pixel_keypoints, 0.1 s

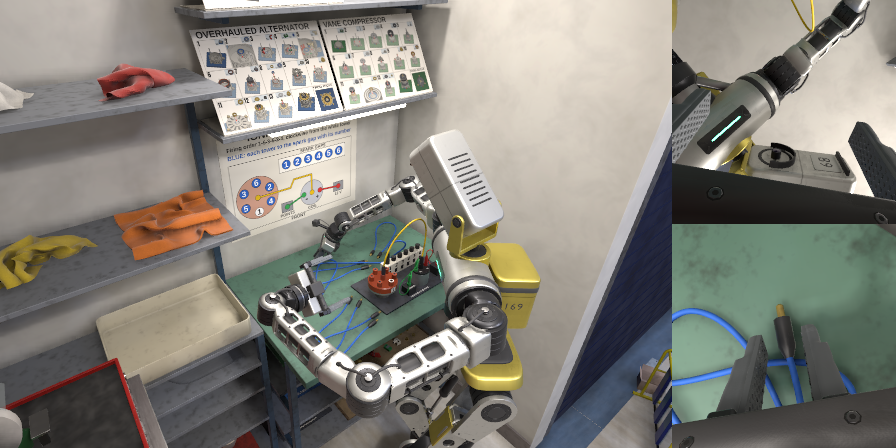R -81 138 1705, -53 70 48, 9 -51 85, 28. L -1 147 1110, 72 -25 65, -39 -92 9, 110. Base. Camera 1043, -1 -86 -52

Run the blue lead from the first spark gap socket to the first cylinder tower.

R492525506476559506478549506 L464605500 B500500500
